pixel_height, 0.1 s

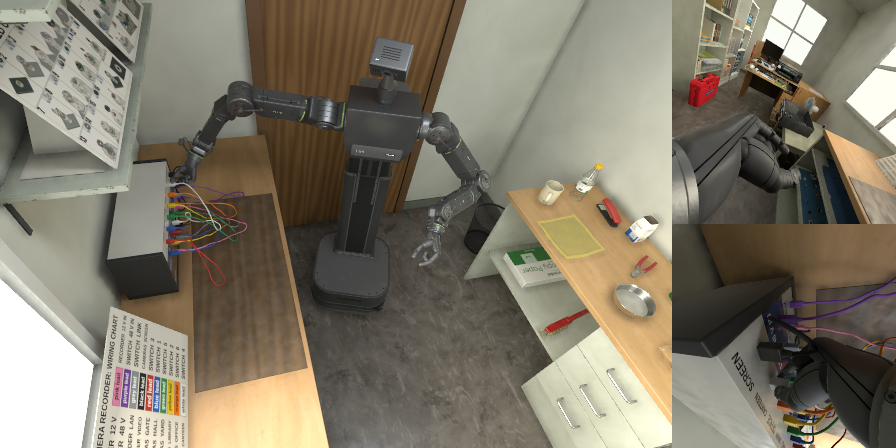R -555 1089 1099, -56 -1 -83, 5 100 -4, 0, tips 9 33 102, 13 52 107, 6 38 53, -8 36 47, -19 35 43. L 371 1080 777, -79 37 -49, -56 -11 82, 13, tips 13 -21 104, 13 -57 105, 5 -36 63, -8 -34 55, -18 -33 50. Base. Camera 1282, 6 76 65, 100 -8 0

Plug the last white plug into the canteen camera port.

R171182193500500501501t500499500i500502500r500500500l500500500 L417259202500500500501i500500500m500499499r500500500l500500499 B500500500
